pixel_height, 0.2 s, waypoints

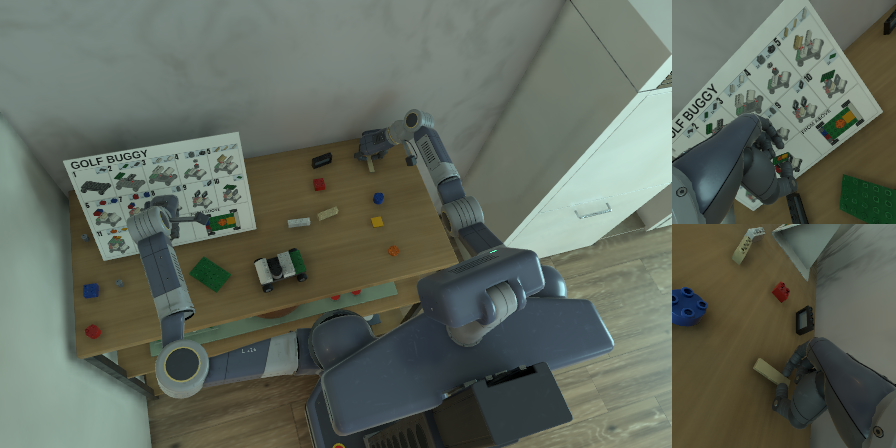R 212 1262 916, -2 98 21, -99 0 -13, 3, tips 18 33 107, 18 59 108, 7 43 65, -10 41 58, -21 40 53. L -310 1116 577, 0 100 0, 17 0 -99, 11, tips 17 -29 107, 18 -65 108, 6 -43 74, -10 -40 66, -22 -39 59. Base. Camera 1268, 8 88 47, 100 -9 0

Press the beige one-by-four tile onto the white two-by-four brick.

R365158025500498500497t501512493i502488493m500501498r500501499l500500499 L175223151500500500501t500500500i500500500m500500500r500500499l501500499 B500500500
